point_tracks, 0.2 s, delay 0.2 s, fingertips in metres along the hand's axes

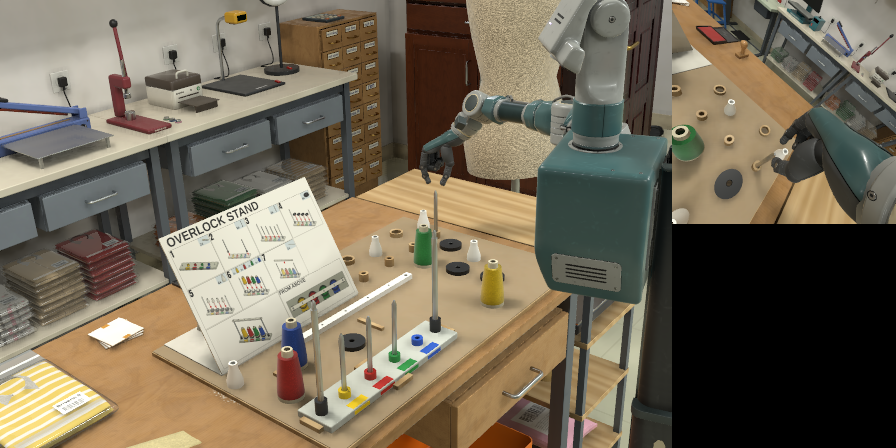R 258 -115 2127, -2 96 28, -89 -14 43, 13, tips 15 27 124, 16 66 125, 6 43 74, -10 40 66, -22 39 59. Base. Camera 941, -6 -91 -40
0: (437.0, 133.0, 2.093)
1: (440.5, 179.5, 2.120)
2: (428.6, 178.0, 2.134)
3 thumb: (0.015, 0.027, 0.124)
4 index: (0.016, 0.066, 0.125)
5 middle: (0.006, 0.043, 0.074)
6 ring: (-0.010, 0.040, 0.066)
7 little: (-0.022, 0.039, 0.059)
base: (0.000, 0.000, 0.000)

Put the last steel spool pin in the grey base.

0: (436.6, 139.7, 2.100)
1: (440.2, 185.9, 2.127)
2: (428.4, 184.4, 2.141)
4 index: (0.015, 0.066, 0.125)
7 little: (-0.021, 0.039, 0.059)
